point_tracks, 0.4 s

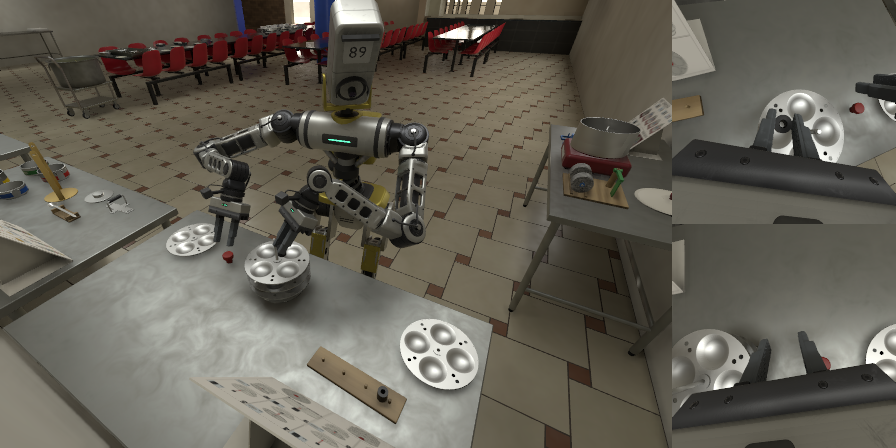R -335 48 919, -21 97 9, -92 -23 33, 39. L -149 59 823, -51 83 22, -52 -50 69, 23. Base. Camera 740, -1 -80 -60
0: (230.1, 199.8, 0.908)
1: (230.8, 241.7, 0.909)
2: (215.0, 236.7, 0.928)
10: (301.1, 207.3, 0.796)
11: (276.2, 240.7, 0.838)
12: (282.5, 249.6, 0.808)
base: (0.000, 0.000, 0.000)

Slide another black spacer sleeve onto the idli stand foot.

10: (292.6, 192.6, 0.816)
11: (270.1, 227.1, 0.854)
12: (272.3, 231.0, 0.840)
